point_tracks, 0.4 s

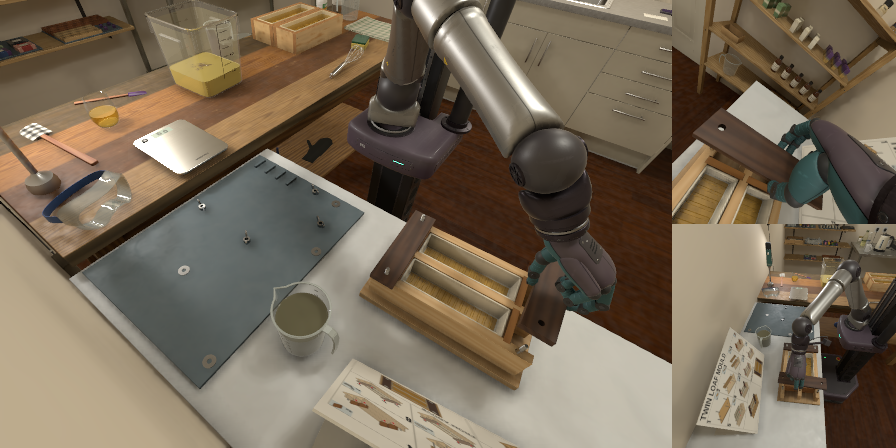R 346 104 512, -4 65 76, 80 48 -37, 45, tips 15 16 124, 24 76 125, 6 76 125, -10 42 56, -22 42 51. Base. Camera 625, 5 -65 -76
0: (603.7, 243.2, 0.421)
1: (532.2, 277.7, 0.524)
2: (575.0, 300.3, 0.500)
3: (0.015, 0.016, 0.124)
4: (0.024, 0.076, 0.125)
5: (0.006, 0.076, 0.125)
6: (-0.010, 0.042, 0.056)
7: (-0.022, 0.042, 0.051)
base: (0.000, 0.000, 0.000)

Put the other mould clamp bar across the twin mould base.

0: (584.9, 267.9, 0.459)
1: (526.5, 298.7, 0.559)
2: (557.4, 314.2, 0.541)
3: (0.016, 0.034, 0.121)
4: (0.022, 0.067, 0.124)
5: (0.006, 0.067, 0.123)
7: (-0.021, 0.042, 0.051)
